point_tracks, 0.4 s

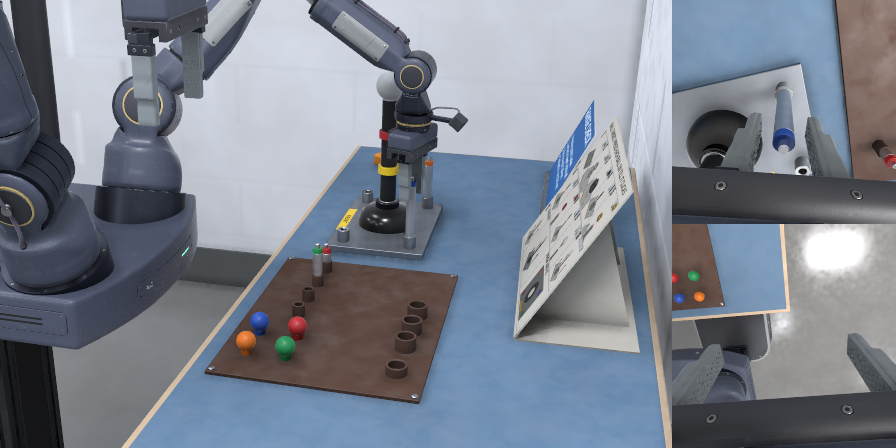R -176 -134 1011, -1 93 37, -24 36 -90, 110. L 140 -63 1750, -1 93 38, -53 32 -79, 38. Base. Camera 1482, 1 -93 -37
0: (164.7, -14.8, 0.966)
1: (194.1, 85.2, 1.069)
2: (145.8, 114.3, 0.952)
10: (412.6, 127.3, 1.705)
11: (402.8, 193.9, 1.727)
12: (417.5, 184.9, 1.773)
base: (0.000, 0.000, 0.000)

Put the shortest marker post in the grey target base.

0: (164.8, -14.9, 0.966)
1: (194.2, 85.2, 1.069)
2: (145.9, 114.3, 0.952)
10: (412.4, 116.7, 1.698)
11: (402.5, 183.7, 1.720)
12: (417.3, 175.0, 1.765)
